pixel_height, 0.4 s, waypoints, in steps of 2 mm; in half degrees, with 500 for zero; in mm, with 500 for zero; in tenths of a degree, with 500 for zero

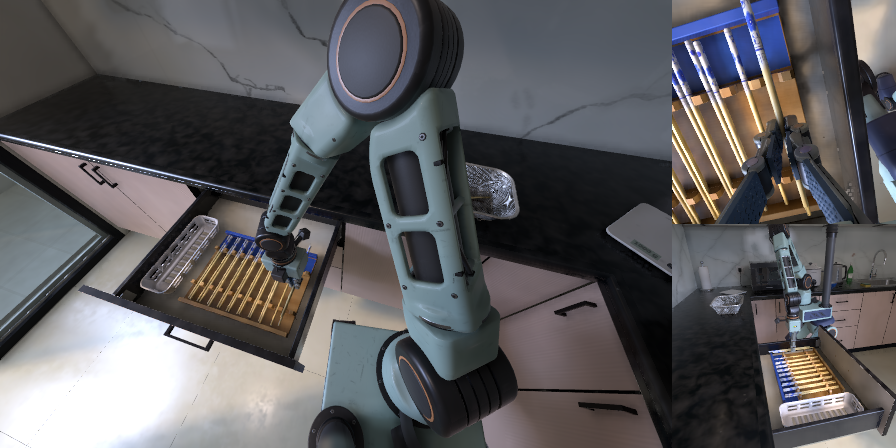R -125 658 255, 0 100 0, 96 0 -28, 6. Base. Camera 1349, 0 81 58, 100 0 0

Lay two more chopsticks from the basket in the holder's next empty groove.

R294281346500500500494 B500500500
